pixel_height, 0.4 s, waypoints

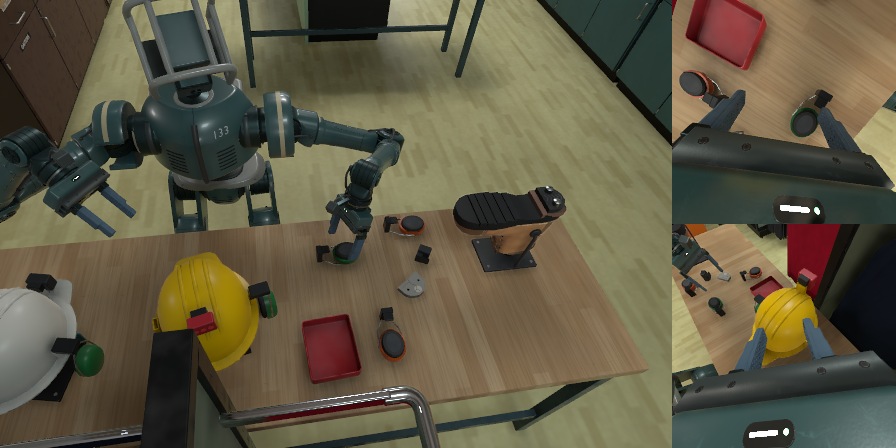R -405 686 526, 72 59 -36, -33 -16 -93, 51. L 59 913 649, -21 93 -30, -47 17 87, 101. Base. Camera 1087, 4 79 61, 100 -4 0

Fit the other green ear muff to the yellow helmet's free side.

R074179430479455493500 L341240099532522458500 B500500500
